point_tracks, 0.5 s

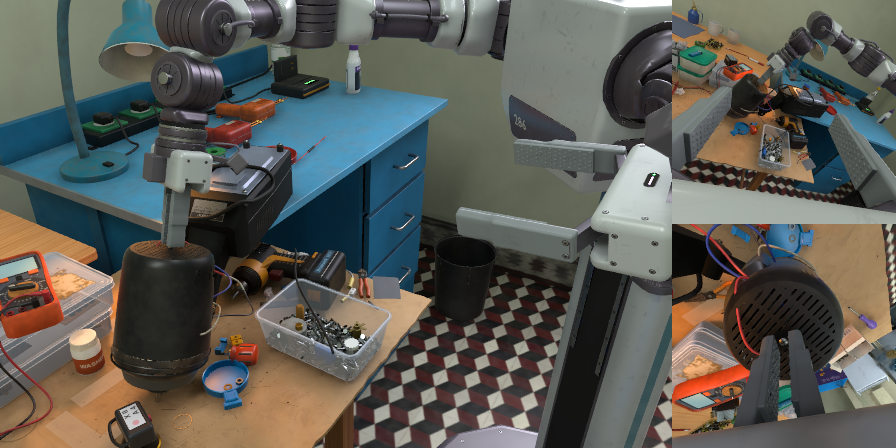R -229 33 803, -14 98 17, 59 22 -78, 11. L 143 -33 491, -78 -18 60, 58 -56 59, 104. Camera 639, -1 -87 -49
0: (179.1, 161.4, 0.782)
1: (166.9, 244.1, 0.815)
2: (175.2, 249.8, 0.791)
10: (659.1, 208.3, 0.420)
11: (529.9, 149.3, 0.528)
12: (469.8, 225.9, 0.455)

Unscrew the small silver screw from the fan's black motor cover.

0: (177.4, 166.2, 0.784)
1: (167.6, 248.7, 0.818)
2: (172.8, 254.5, 0.791)
10: (659.0, 208.6, 0.419)
11: (529.8, 149.6, 0.528)
12: (469.6, 226.1, 0.455)
